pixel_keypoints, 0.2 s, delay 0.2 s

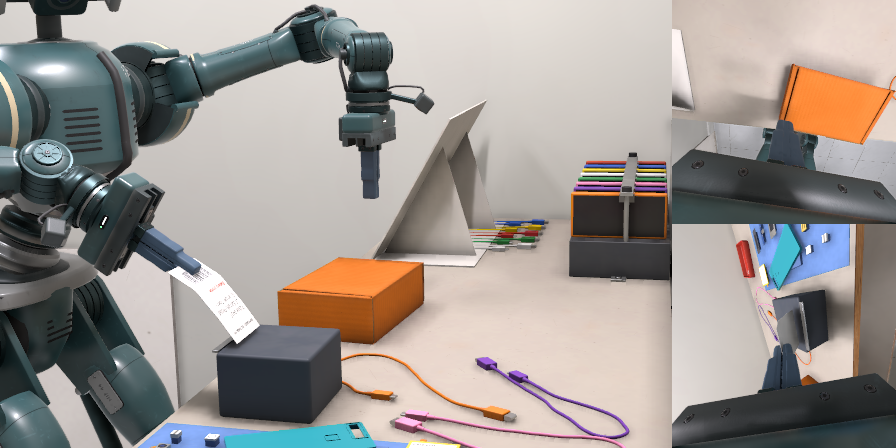R -173 52 1223, 83 55 -14, -49 82 30, 0. L 54 -51 1622, 3 98 18, -38 18 -91, 0. Base. Camera 432, -3 -98 -19

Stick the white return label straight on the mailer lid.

R291439520381504548374521544 L532332500530450499536447501 B500500500
